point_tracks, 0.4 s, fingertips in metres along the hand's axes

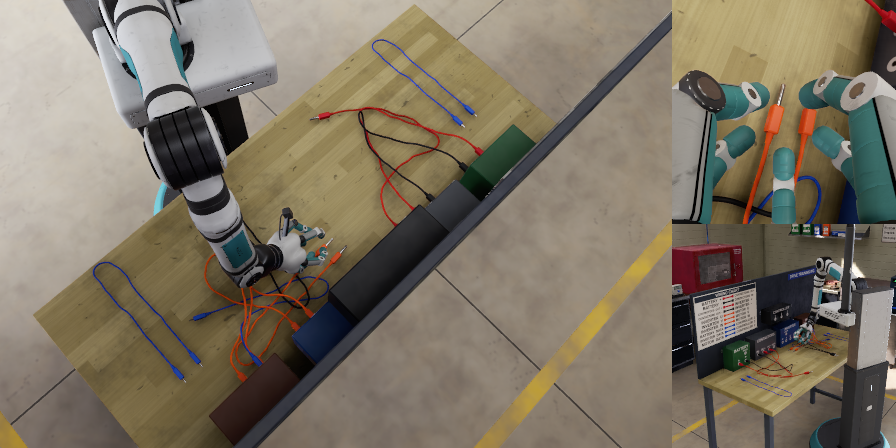R -60 48 1319, 54 -17 82, 37 93 -5, 46, tips 0 -30 147, 29 -10 147, 18 25 147, -18 25 147, -29 -10 147. Base. Camera 1351, 4 -31 -95
0: (280.9, 252.7, 1.220)
1: (306.3, 230.1, 1.321)
2: (315.9, 254.6, 1.317)
3 thumb: (0.000, -0.030, 0.147)
4 index: (0.029, -0.010, 0.147)
5 middle: (0.018, 0.025, 0.147)
6 ring: (-0.018, 0.025, 0.147)
7 little: (-0.029, -0.010, 0.147)
base: (0.000, 0.000, 0.000)

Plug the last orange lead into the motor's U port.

0: (286.2, 254.7, 1.235)
1: (307.8, 230.5, 1.337)
2: (319.5, 253.7, 1.334)
4 index: (0.030, -0.010, 0.147)
7 little: (-0.029, -0.009, 0.147)
